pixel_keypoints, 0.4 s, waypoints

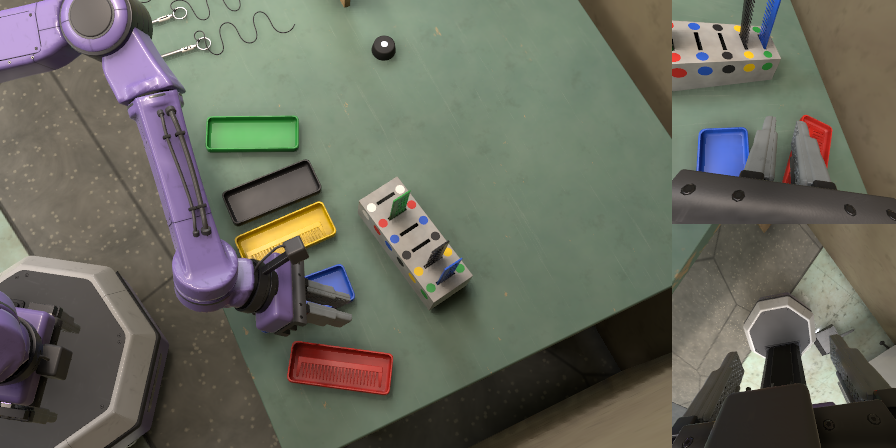R -332 172 871, -1 33 94, -15 93 -33, 94. L 4 119 1027, 79 27 55, 6 85 -52, 19. Camera 1098, 1 -33 -94

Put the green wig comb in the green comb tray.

R179691500 L446560534526546529514512522
